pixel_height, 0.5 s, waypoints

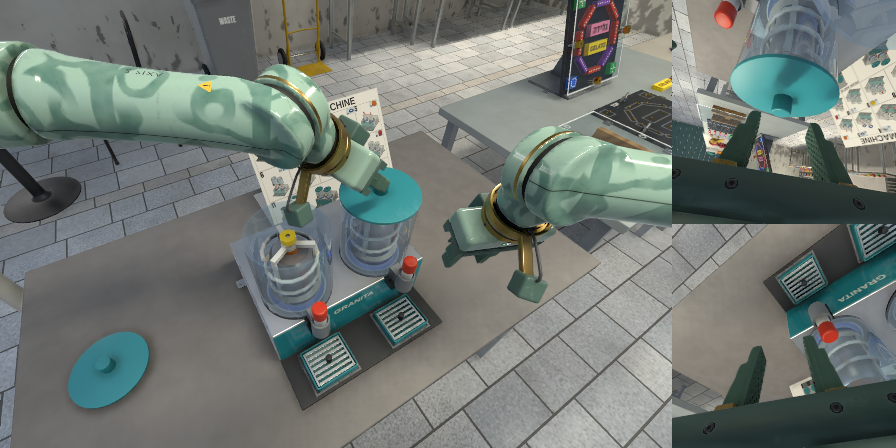R 195 390 277, -4 97 25, -99 -1 -16, 41. L 47 310 371, 47 73 49, -71 -1 70, 49. Base. Head 0 49. Camera 657, 0 75 66, 100 0 0

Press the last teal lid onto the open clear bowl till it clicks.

R464256266 L242186340488492507500 B500500500 E500500
